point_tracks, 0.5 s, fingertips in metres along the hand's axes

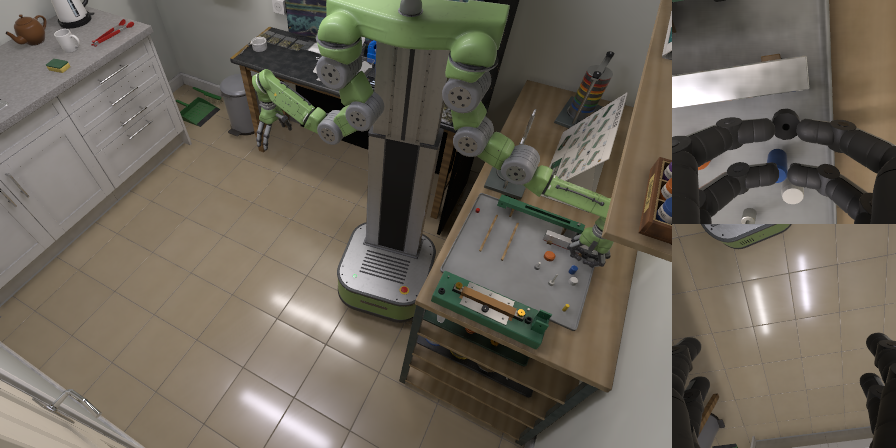R -252 -364 1818, 3 62 79, -61 64 -47, 126, tips 18 -74 147, 18 74 147, -18 74 147, -18 -74 147. L 848 119 1515, 4 62 78, 76 49 -42, 14, tips 19 16 131, 18 -14 131, -18 -11 129, -18 11 129. Base. Camera 1341, -4 -62 -79
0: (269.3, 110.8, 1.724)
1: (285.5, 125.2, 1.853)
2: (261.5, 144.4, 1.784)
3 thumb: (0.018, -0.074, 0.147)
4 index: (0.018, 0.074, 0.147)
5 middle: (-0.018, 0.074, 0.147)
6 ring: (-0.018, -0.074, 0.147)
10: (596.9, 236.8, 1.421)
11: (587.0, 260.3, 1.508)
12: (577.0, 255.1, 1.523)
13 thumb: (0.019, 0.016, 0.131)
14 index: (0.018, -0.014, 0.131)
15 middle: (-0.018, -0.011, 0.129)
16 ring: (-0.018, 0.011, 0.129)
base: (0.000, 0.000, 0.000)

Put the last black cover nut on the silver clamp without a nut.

0: (269.3, 110.9, 1.724)
1: (285.5, 125.3, 1.853)
2: (261.5, 144.5, 1.784)
10: (590.8, 234.7, 1.390)
11: (579.1, 256.7, 1.482)
12: (572.8, 255.4, 1.486)
13 thumb: (0.019, 0.013, 0.129)
14 index: (0.018, -0.010, 0.129)
15 middle: (-0.018, -0.010, 0.129)
16 ring: (-0.018, 0.010, 0.129)
